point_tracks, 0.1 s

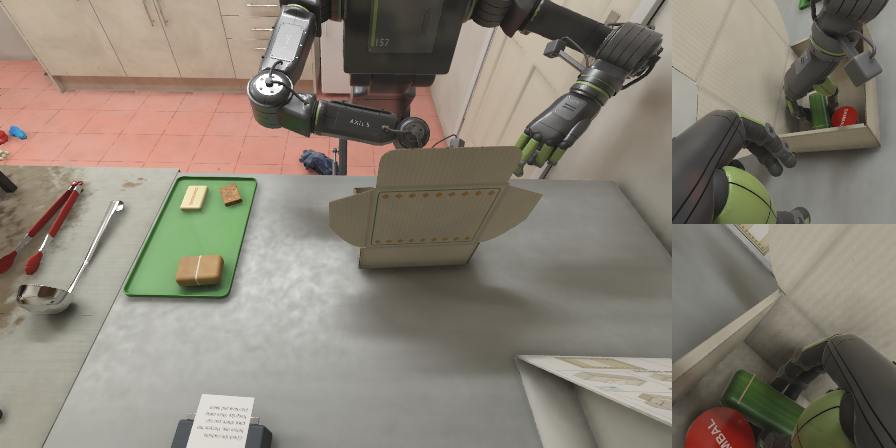R 200 32 708, 4 77 64, 24 62 -75, 32, tips 15 23 124, 24 70 125, 7 70 126, -10 43 56, -22 42 51. L 372 -119 636, -2 66 75, 83 -41 38, 36, tips 15 -21 125, 24 -72 125, 6 -72 125, -10 -40 66, -21 -39 59. Base. Camera 588, 1 -63 -77
0: (434.8, 192.2, 0.631)
1: (420.8, 230.0, 0.727)
2: (431.6, 245.4, 0.689)
3: (0.015, 0.023, 0.124)
4: (0.024, 0.070, 0.125)
5: (0.007, 0.070, 0.126)
6: (-0.010, 0.043, 0.056)
7: (-0.022, 0.042, 0.051)
10: (556.2, 106.0, 0.546)
11: (532.2, 157.9, 0.647)
12: (515.1, 167.6, 0.626)
13: (0.015, -0.021, 0.125)
14: (0.024, -0.072, 0.125)
15: (0.006, -0.072, 0.125)
16: (-0.010, -0.040, 0.066)
17: (-0.021, -0.039, 0.059)
base: (0.000, 0.000, 0.000)

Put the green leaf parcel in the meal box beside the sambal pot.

0: (434.8, 192.2, 0.631)
1: (420.0, 228.9, 0.731)
2: (432.4, 246.6, 0.686)
3: (0.015, 0.018, 0.124)
4: (0.024, 0.075, 0.125)
5: (0.007, 0.075, 0.126)
10: (556.1, 105.9, 0.546)
11: (532.2, 157.9, 0.647)
12: (515.1, 167.5, 0.626)
13: (0.015, -0.022, 0.125)
